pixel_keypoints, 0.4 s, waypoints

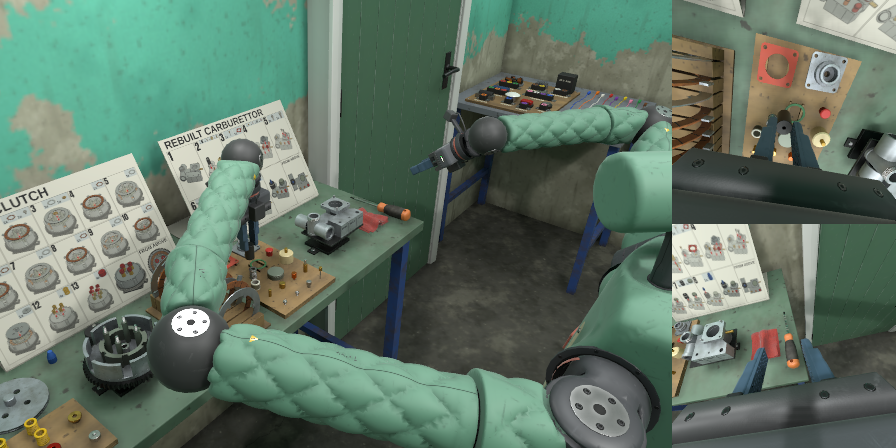R 223 -151 1437, -63 26 73, 62 -39 68, 48. L -200 42 1266, -1 86 52, 62 -40 68, 20. Base. Camera 1626, 2 -86 -52

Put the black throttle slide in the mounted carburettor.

R620388500 L462400543466466536460471547 B500500500
